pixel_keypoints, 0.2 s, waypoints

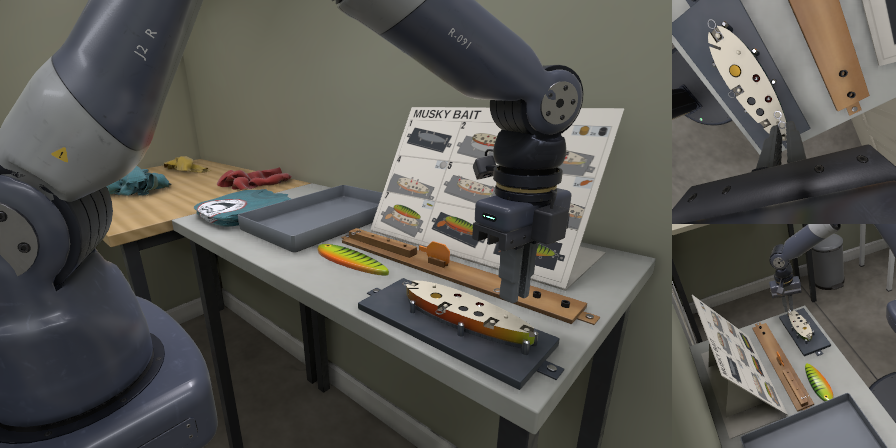R 222 80 501, 6 94 34, 87 -22 45, 10. Base. Camera 332, -6 -94 -33

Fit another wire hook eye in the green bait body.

R716478429698631432709618435 B500500500
